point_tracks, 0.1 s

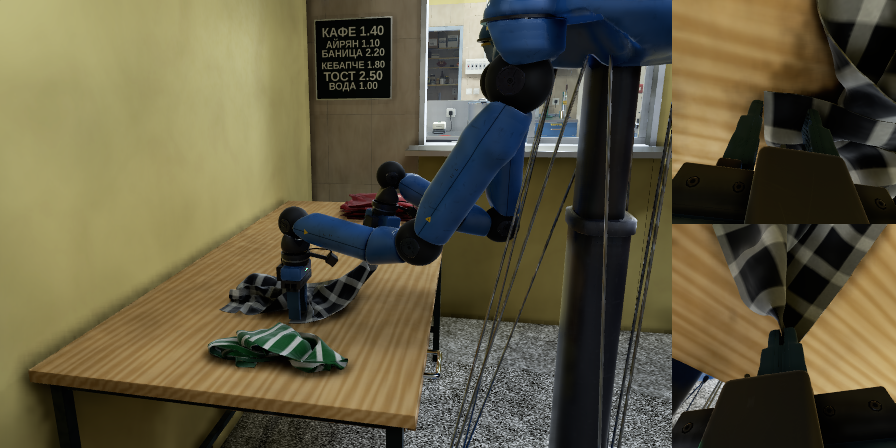R 104 88 1463, -17 96 24, -54 -29 79, 3. L -94 212 1339, 2 97 25, 23 -24 94, 42. Base. Camera 1359, -2 -97 -25
0: (382.3, 213.0, 1.434)
1: (376.4, 257.3, 1.454)
2: (371.3, 254.4, 1.471)
10: (295.0, 262.8, 1.310)
11: (300.7, 304.4, 1.368)
12: (293.1, 314.3, 1.310)
base: (0.000, 0.000, 0.000)

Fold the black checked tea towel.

0: (382.4, 212.9, 1.434)
1: (376.1, 257.1, 1.455)
2: (371.7, 254.6, 1.470)
10: (295.2, 266.9, 1.312)
11: (300.8, 308.2, 1.371)
12: (293.2, 318.3, 1.313)
